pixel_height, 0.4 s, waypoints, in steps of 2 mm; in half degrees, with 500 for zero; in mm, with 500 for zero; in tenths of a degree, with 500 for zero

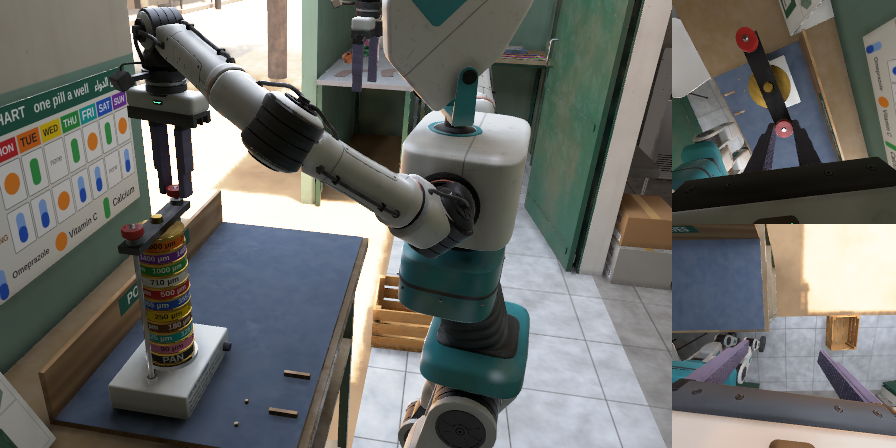R 86 317 1553, 0 100 0, 33 0 94, 128. L -262 376 918, 0 100 0, -92 0 40, 30. Base. Camera 1596, 1 43 90, 100 -3 0

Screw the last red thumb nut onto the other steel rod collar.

R364081640 L175188608500612500470
